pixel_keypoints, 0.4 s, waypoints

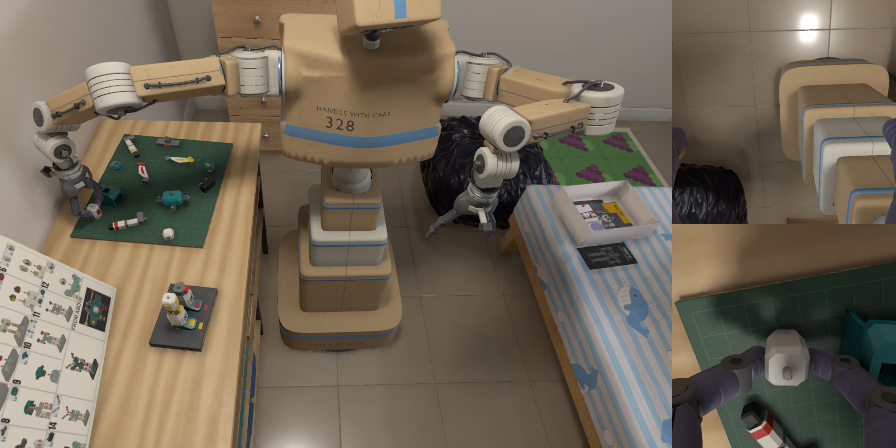R -670 -41 1196, -7 61 79, 26 -75 60, 19, tips 0 -17 145, 0 19 146. L 300 23 1042, -7 61 79, -100 1 -9, 126, tips 0 75 146, 0 -74 147. Base. Camera 1784, 7 -61 -79

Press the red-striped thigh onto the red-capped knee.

R240429490254479495260470487t500540472i500444453 L639464500593513500652512500 B500500501
